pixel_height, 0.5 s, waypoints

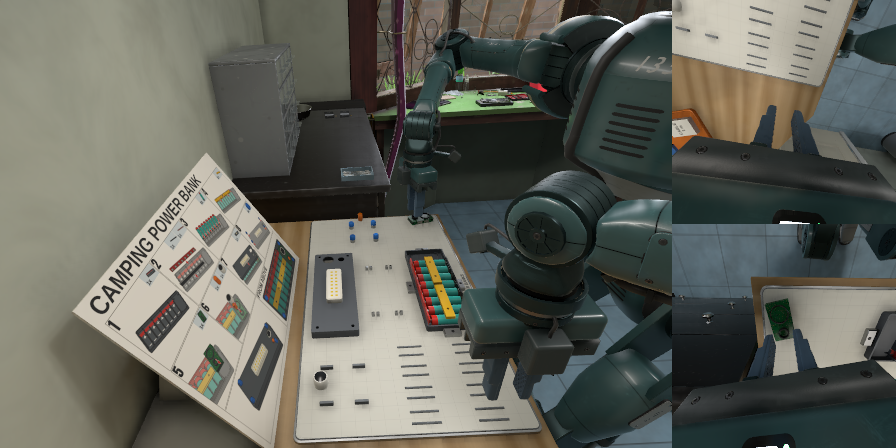R 173 453 804, 1 100 0, 25 0 -97, 26. L 164 361 246, 0 100 1, 100 0 0, 23. Base. Camera 499, -3 52 85, 100 5 0

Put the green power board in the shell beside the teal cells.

R414212034499501501500 L506384138500500500500 B500500500
